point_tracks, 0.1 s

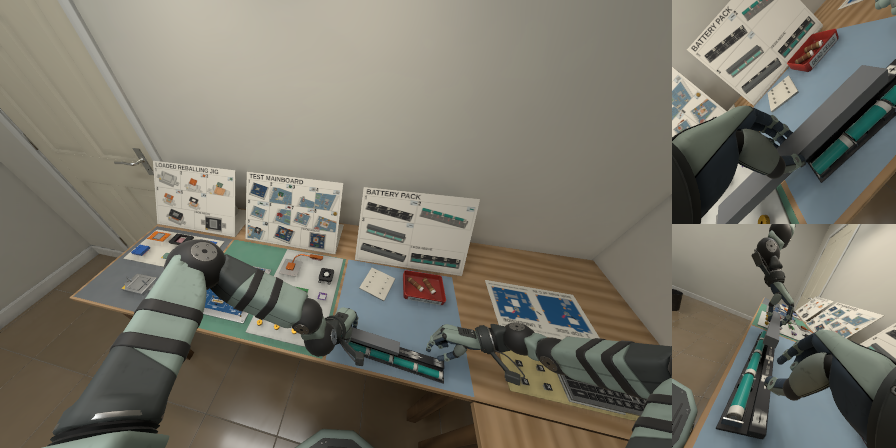R 270 352 611, -53 75 39, -78 -62 14, 13, tips 12 22 104, 13 57 105, 5 37 62, -8 34 55. L 45 314 658, 18 74 65, -37 66 -65, 24, tips 13 -17 104, 18 -54 106, 4 -54 105, -11 -53 103. Base. Camera 744, 0 -74 -67
0: (467.7, 326.9, 0.564)
1: (439.2, 356.3, 0.608)
2: (429.2, 348.0, 0.613)
3: (0.012, 0.022, 0.104)
4: (0.013, 0.057, 0.105)
5: (0.005, 0.037, 0.062)
6: (-0.008, 0.034, 0.055)
10: (344.0, 310.0, 0.580)
11: (347.7, 337.3, 0.643)
12: (352.6, 322.7, 0.672)
13: (0.013, -0.017, 0.104)
14: (0.018, -0.054, 0.106)
15: (0.004, -0.054, 0.105)
16: (-0.011, -0.053, 0.103)
base: (0.000, 0.000, 0.000)

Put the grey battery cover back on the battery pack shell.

0: (470.4, 325.9, 0.564)
1: (443.0, 356.3, 0.607)
2: (432.8, 348.9, 0.610)
3: (0.013, 0.022, 0.104)
10: (362.3, 318.8, 0.568)
11: (364.8, 343.3, 0.636)
12: (367.7, 333.3, 0.655)
13: (0.015, -0.052, 0.091)
14: (0.018, -0.037, 0.100)
15: (0.003, -0.044, 0.101)
16: (-0.010, -0.048, 0.101)
